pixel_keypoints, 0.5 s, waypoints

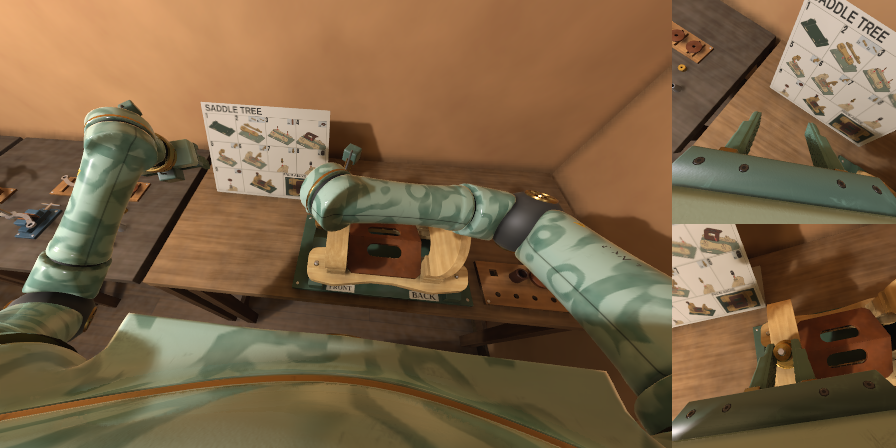R 9 -43 513, 6 -3 100, 100 8 -5, 21. L -353 -137 540, -16 -7 98, 96 -23 15, 62. Base. Camera 652, 0 -55 -84

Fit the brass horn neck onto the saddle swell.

R500467500496471500510472501 L324397500371409500336419500 B500500500
